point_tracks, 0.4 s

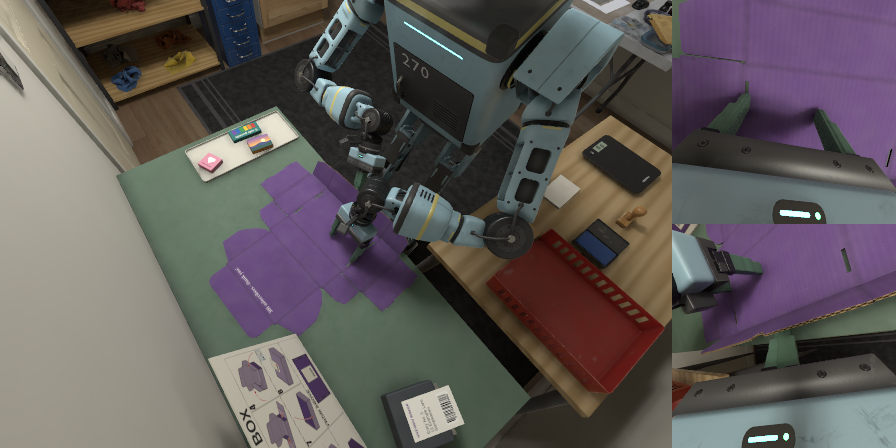R 65 -101 982, -25 91 34, -61 -42 67, 0. L 22 59 927, -34 63 70, -58 -73 37, 89. Base. Camera 857, 4 -48 -87
0: (367.2, 151.6, 0.941)
1: (358.4, 191.2, 0.975)
2: (354.1, 188.9, 0.989)
10: (358.8, 217.0, 0.843)
11: (331.7, 229.7, 0.948)
12: (353.8, 258.0, 0.907)
base: (0.000, 0.000, 0.000)

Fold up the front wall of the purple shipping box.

0: (353.5, 158.7, 0.918)
1: (344.7, 199.0, 0.952)
2: (340.6, 196.6, 0.966)
10: (359.7, 219.6, 0.851)
11: (333.2, 231.5, 0.957)
12: (355.4, 259.8, 0.916)
